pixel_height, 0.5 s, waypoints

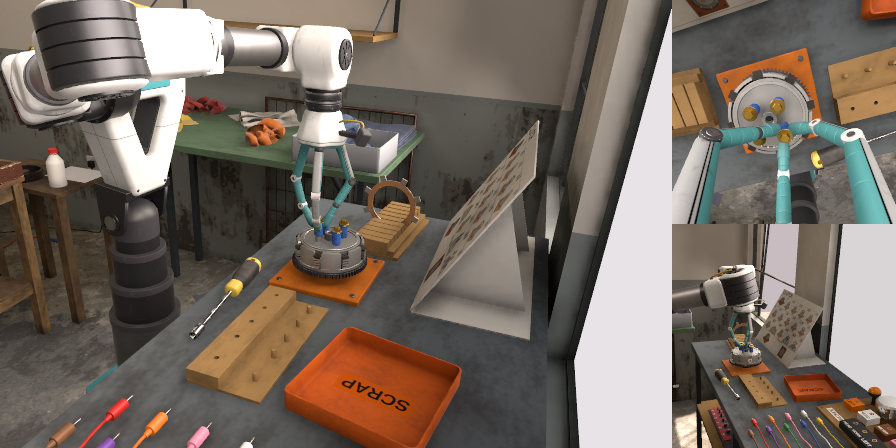R -14 371 861, 0 100 0, -92 0 -40, 11, tips 0 -11 199, 11 6 199, -11 6 199. Base. Camera 482, 2 40 92, 100 -4 0

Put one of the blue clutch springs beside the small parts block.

R316208147500523500489t500511496i484491493m517491493 B500499500
